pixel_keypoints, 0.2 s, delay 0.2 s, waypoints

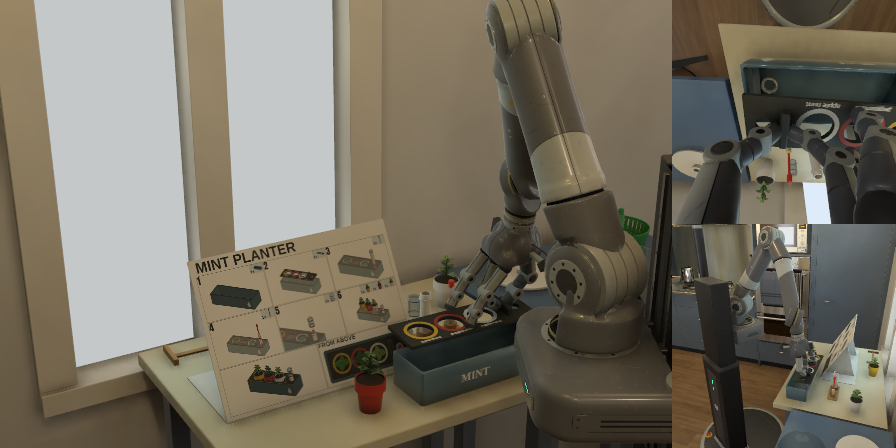R 326 147 2119, -9 85 53, -88 19 -45, 5, tips 0 -15 175, 30 95 176, 0 13 177, -30 100 175. Base. Camera 1060, -1 -93 -37

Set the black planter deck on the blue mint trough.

R683554499676632495668635496t500523489i500500500m500466481r500500500 B500500500
